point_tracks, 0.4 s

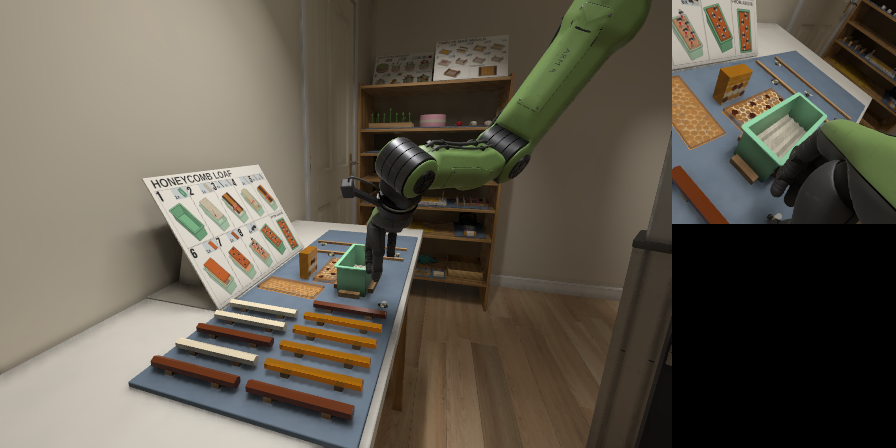R 73 87 596, -8 98 20, 3 -20 98, 20, tips 15 30 124, 24 64 125, 6 64 125, -10 40 66. Base. Camera 330, -1 -97 -25
0: (380.5, 206.5, 0.571)
1: (374.8, 273.3, 0.576)
2: (372.8, 266.0, 0.615)
3: (0.015, 0.030, 0.124)
4: (0.024, 0.064, 0.125)
5: (0.006, 0.064, 0.125)
6: (-0.010, 0.040, 0.066)
base: (0.000, 0.000, 0.000)

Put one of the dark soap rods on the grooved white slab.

0: (389.3, 221.6, 0.554)
1: (375.6, 289.3, 0.558)
2: (379.0, 282.0, 0.596)
3: (0.015, 0.029, 0.124)
4: (0.023, 0.065, 0.126)
5: (0.006, 0.064, 0.126)
6: (-0.010, 0.041, 0.066)
